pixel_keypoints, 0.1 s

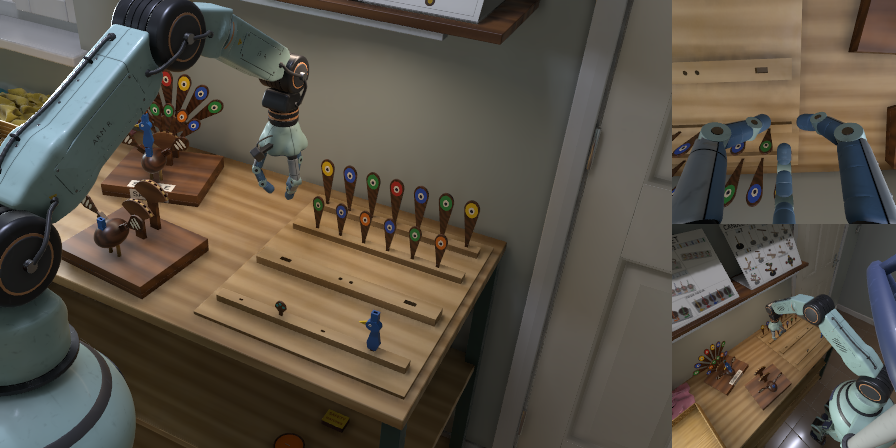R -109 -76 1473, -4 83 55, -50 -50 71, 36, tips 0 -26 147, 22 12 146, -23 14 147. Base. Camera 919, 3 -83 -56

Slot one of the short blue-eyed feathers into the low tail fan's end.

R472372504477459505465442501t500501500i500500500m500500500
